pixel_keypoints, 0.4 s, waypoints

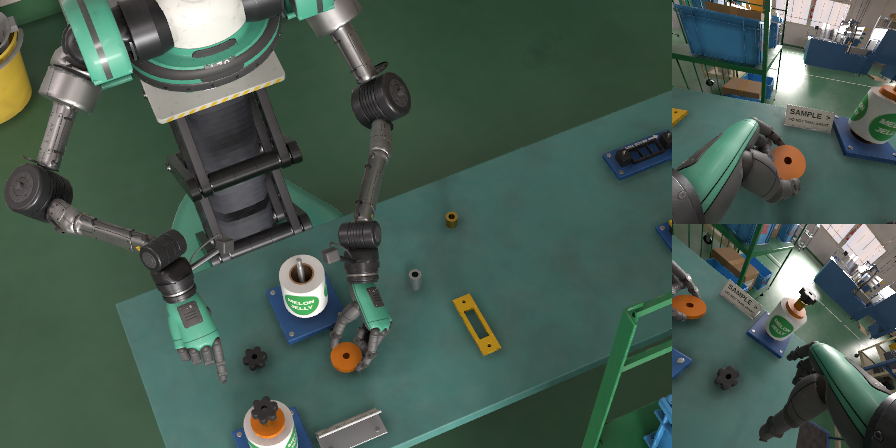R -222 226 1933, 6 56 82, 40 74 -54, 73, tips 15 -13 123, 16 106 123, 6 44 74, -10 40 66, -22 39 60. L 22 240 2000, -45 83 32, -71 -55 44, 32, tips 15 -14 124, 15 -79 125, 6 -44 69, -10 -41 61, -21 -40 55. Base. Camera 1813, -7 -56 -82

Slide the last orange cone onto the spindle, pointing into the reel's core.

R364638500367658499383717501t500501501i500500500m500500500r500500500l500499501 L540607494503677492517695495t501485498i501515498m500500496r500499496l500499497 B500500500
